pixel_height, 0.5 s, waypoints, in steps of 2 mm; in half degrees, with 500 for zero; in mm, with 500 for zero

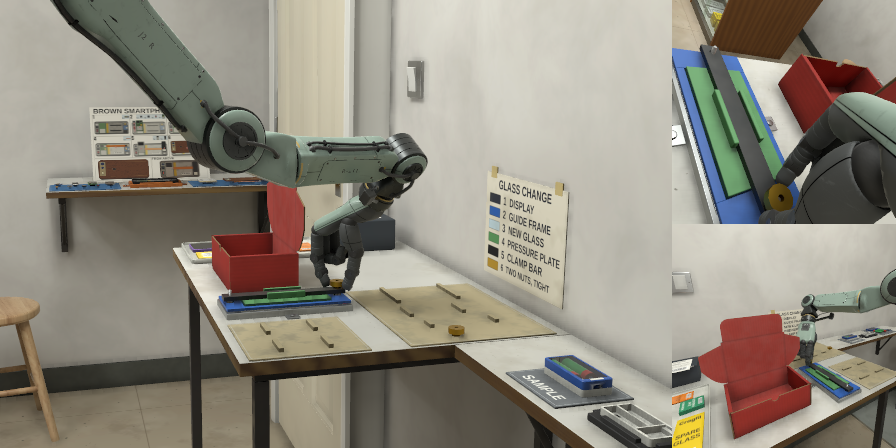R 4 400 1622, 0 100 0, -84 0 55, 14, tips 20 33 149, 20 79 150, 8 52 89, -13 49 79. Camera 1288, 0 18 98, 100 -1 0

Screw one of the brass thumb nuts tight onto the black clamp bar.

R335278444500502500486t500504499i501495499m500500500r500500499
